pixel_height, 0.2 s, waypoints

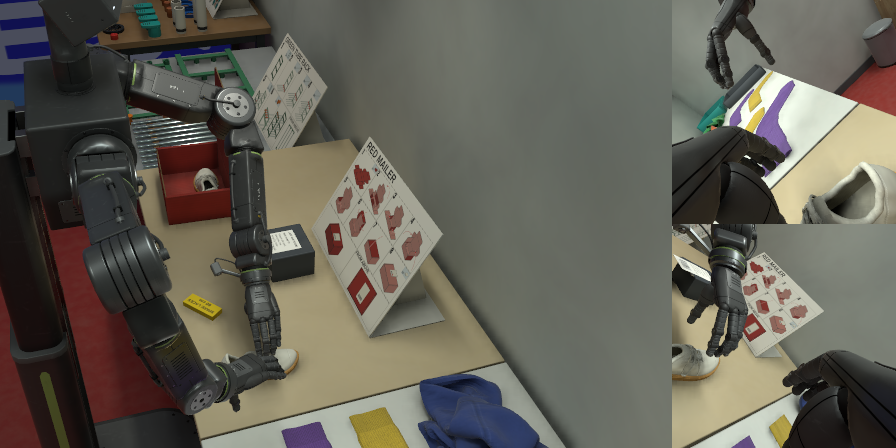R -109 1070 922, 21 95 23, 63 -31 71, 80, tips 13 -7 104, 17 86 105, 3 86 105, -10 86 102, -23 85 87. L -121 1146 1115, 4 99 -16, -26 17 95, 80, tips 12 7 104, 17 -85 105, 4 -86 105, -10 -86 102, -23 -83 88. Base. Camera 1241, 2 60 80, 100 -4 0

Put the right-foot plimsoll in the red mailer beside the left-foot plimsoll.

R253385172500500500499t500500500m500499500r500500500l500500500 L257338095500500500500t500500500i500500501m500500500r500500500l499498499 B500500500
